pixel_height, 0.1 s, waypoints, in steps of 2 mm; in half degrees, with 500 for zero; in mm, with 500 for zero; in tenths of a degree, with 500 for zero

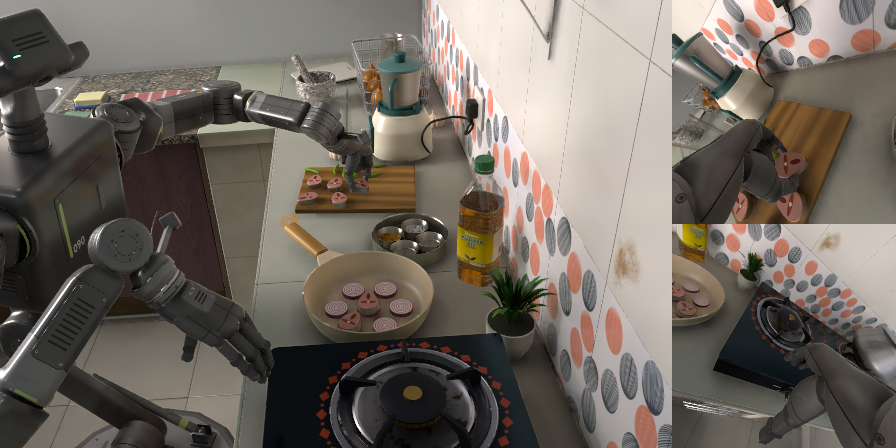R -198 646 669, 0 100 0, 98 0 -20, 96, tips 15 -12 123, 21 106 124, 4 106 125, -13 107 122, -28 104 102. L 5 770 1372, 0 100 0, -61 0 -79, 20, tips 15 -21 124, 15 -70 125, 6 -43 70, -10 -41 63, -21 -40 56. Base. Camera 1631, -4 54 84, 100 7 0

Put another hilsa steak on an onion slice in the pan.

R226358492500500500500 L362193441500501500485t500497499i500504499m501500501r500500502l501500501 B500499500
